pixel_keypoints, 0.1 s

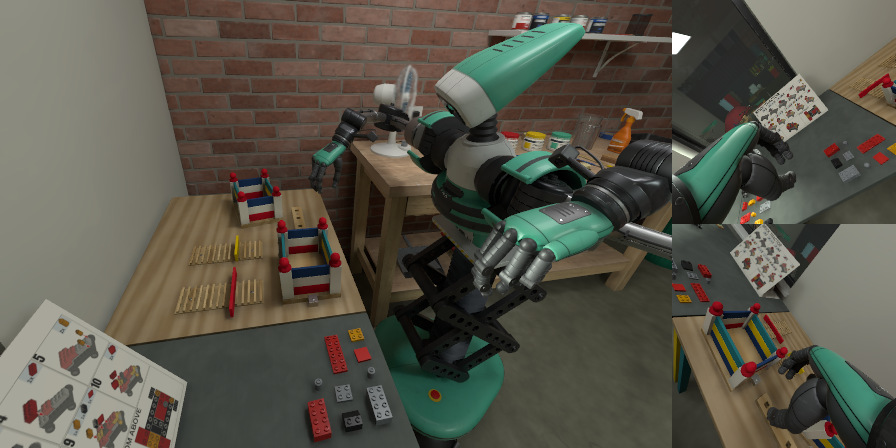R -30 -119 988, -10 87 48, -74 26 -62, 50, tips 15 14 124, 24 80 126, 6 80 125, -10 40 66, -22 39 59. L 211 79 416, -28 85 44, 93 14 33, 17, tips 15 -31 124, 24 -62 126, 6 -63 126, -10 -40 66, -21 -39 60. Base. Camera 1385, 3 -86 -52

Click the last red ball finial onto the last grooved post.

R494374509500426511481434506t500500500i500501500m500500500r500501500l500500500 L708470499668590501644586497t500500500i500500500l500500500 B500500500
